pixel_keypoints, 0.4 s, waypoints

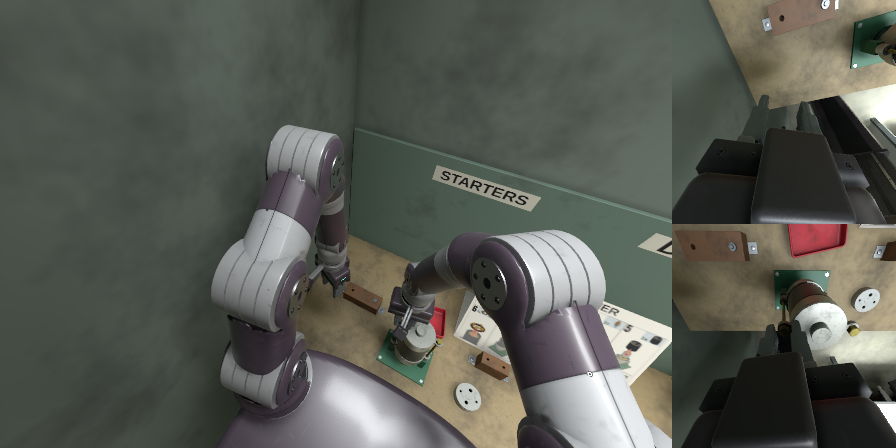R 176 253 712, 0 65 76, 95 25 -21, 22. L -10 177 781, 0 66 75, 58 61 -54, 42. Base. Camera 927, 0 -66 -75

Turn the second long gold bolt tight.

R576613501559651481573635520 L495556500 B500500500
